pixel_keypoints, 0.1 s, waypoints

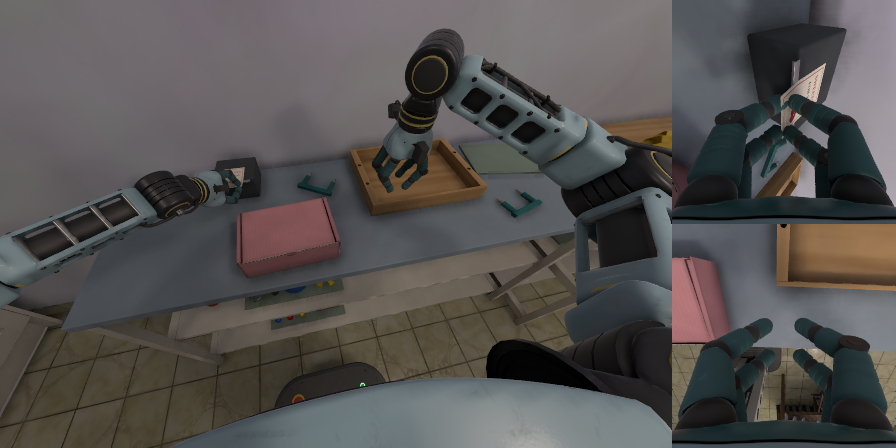R 130 -98 493, -3 54 84, 97 -20 16, 20, tips 19 -18 131, 19 18 131, -19 18 131, -19 -18 131. L -292 -104 624, 9 -23 97, -11 -97 -22, 0, tips 19 11 131, 19 -4 130, -19 -8 131, -19 6 131. Base. Camera 512, 0 -61 -79

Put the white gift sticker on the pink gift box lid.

R574360500547435499567429501i500500500m500500500r500500500 L366449503394436501396451504t500472483i500533474m500537471r500465472 B500501500
